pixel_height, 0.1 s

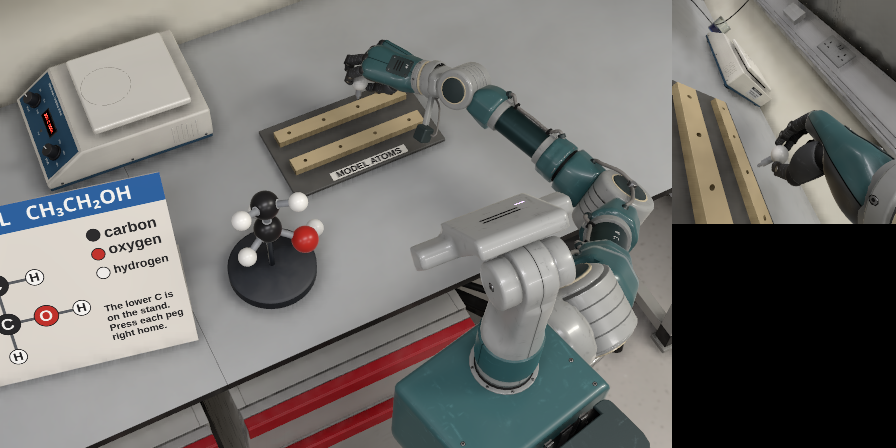R 26 1431 1273, -40 79 47, -81 -54 22, 23, tips 14 27 125, 24 64 126, 6 65 125, -10 40 60, -21 40 55. Camera 1528, -1 83 56, 100 1 0

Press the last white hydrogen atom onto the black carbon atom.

R360074114500500500485t502511497i499493498m500496498r500500498l500500498
